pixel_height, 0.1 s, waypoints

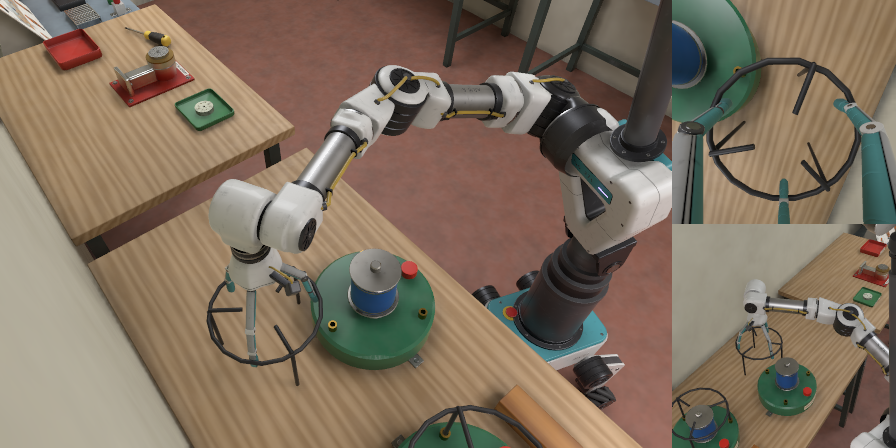R -134 821 452, 0 100 0, -93 0 -37, 172, tips 0 -94 200, 80 45 201, -80 46 201. Base. Camera 938, -1 78 63, 100 1 0

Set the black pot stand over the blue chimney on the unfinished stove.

R265313120500500500503t500493498i510507495m491505496 B500501500
